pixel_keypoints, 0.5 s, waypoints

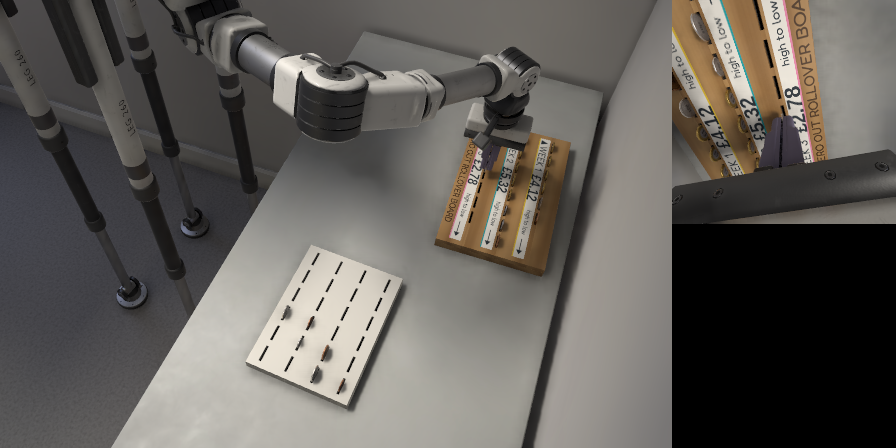R 294 -120 1224, 0 58 81, -94 -28 20, 1. Base. Camera 978, 0 -59 -81

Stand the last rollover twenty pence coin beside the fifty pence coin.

R660351514651417513643414512 B500500500
